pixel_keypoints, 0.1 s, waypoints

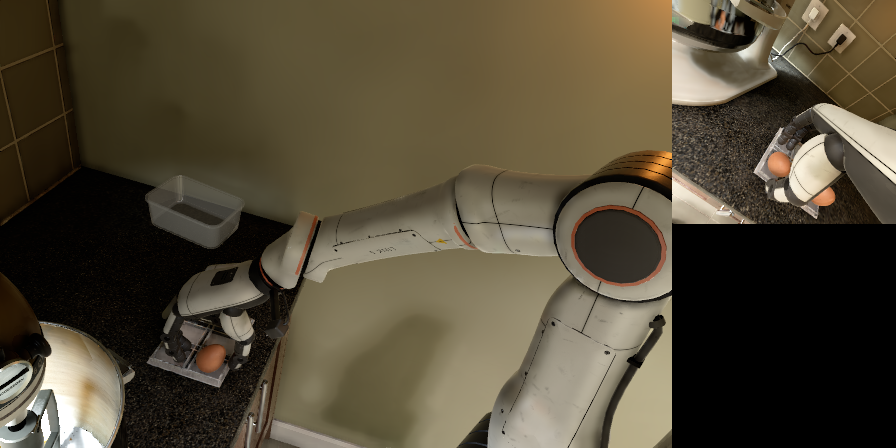R -214 216 842, -18 79 59, -97 -23 2, 68, tips 22 21 177, 33 111 178, 9 110 178, -14 57 93, -30 56 84. Camera 1651, 17 -79 -59

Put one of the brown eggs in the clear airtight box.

R377618500399701502352685500t500503500i500498500m500500500r500500500l500500500
